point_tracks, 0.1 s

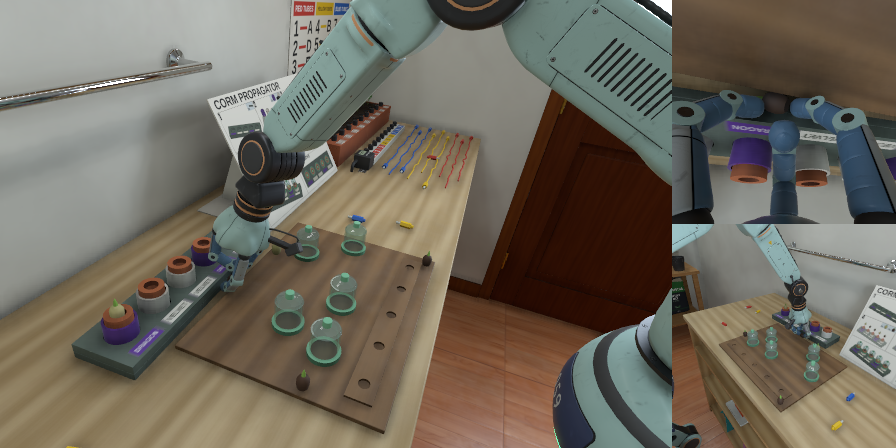R -197 94 727, -41 77 49, -54 23 -81, 27, tips 0 -28 138, 13 8 147, 18 -10 96. Base. Camera 481, 11 -86 -49
0: (244.2, 224.3, 0.668)
1: (233.8, 271.9, 0.746)
2: (213.5, 280.9, 0.708)
3: (0.000, -0.028, 0.138)
4: (0.013, 0.008, 0.147)
5: (0.018, -0.010, 0.096)
base: (0.000, 0.000, 0.000)

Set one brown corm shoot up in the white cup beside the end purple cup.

0: (245.4, 223.8, 0.672)
1: (234.3, 272.8, 0.747)
2: (214.0, 281.1, 0.708)
3: (0.000, -0.029, 0.138)
4: (0.013, 0.008, 0.146)
